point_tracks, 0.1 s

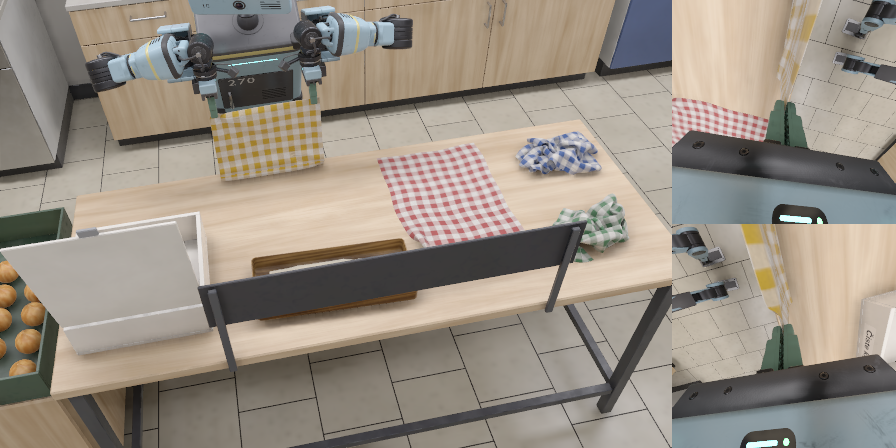R -374 -340 1942, 6 77 63, 18 61 -77, 2. L -70 -389 1976, 6 78 63, -19 -61 77, 2. Base. Camera 1386, -3 -70 -71
0: (205.5, 76.1, 1.866)
1: (213.0, 110.4, 1.950)
2: (213.2, 113.9, 1.933)
10: (309.3, 62.3, 1.901)
11: (312.0, 96.6, 1.985)
12: (313.1, 99.9, 1.968)
base: (0.000, 0.000, 0.000)

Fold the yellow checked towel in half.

0: (204.8, 71.1, 1.883)
1: (212.3, 105.7, 1.966)
2: (212.5, 108.7, 1.951)
10: (307.7, 57.5, 1.919)
11: (310.5, 92.0, 2.002)
12: (311.5, 95.0, 1.985)
